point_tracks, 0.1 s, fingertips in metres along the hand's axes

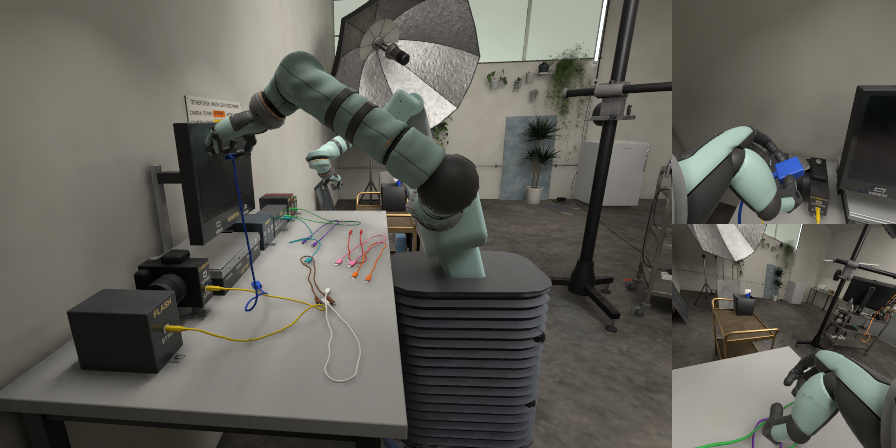R -24 -138 1519, -22 72 66, 88 -15 46, 16, tips 14 20 91, 14 59 92, 6 37 62. L -201 -123 675, -29 58 76, 88 -15 45, 8, tips 14 -25 91, 15 -53 93, 5 -37 53. Base. Camera 423, -2 -96 -27
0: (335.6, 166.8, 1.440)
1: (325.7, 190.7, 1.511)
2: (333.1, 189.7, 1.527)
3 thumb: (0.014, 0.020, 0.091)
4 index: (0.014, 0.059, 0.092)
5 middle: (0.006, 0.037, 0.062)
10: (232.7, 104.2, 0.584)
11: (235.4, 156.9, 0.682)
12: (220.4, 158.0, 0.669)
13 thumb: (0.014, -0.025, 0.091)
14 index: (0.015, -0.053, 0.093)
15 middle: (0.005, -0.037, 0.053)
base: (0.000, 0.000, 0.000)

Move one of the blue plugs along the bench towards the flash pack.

0: (335.6, 166.8, 1.440)
1: (325.6, 190.7, 1.511)
2: (333.2, 189.7, 1.528)
4 index: (0.014, 0.059, 0.091)
10: (222.2, 123.4, 0.556)
11: (224.1, 176.8, 0.650)
12: (212.6, 177.8, 0.641)
13 thumb: (0.018, -0.048, 0.076)
14 index: (0.021, -0.029, 0.074)
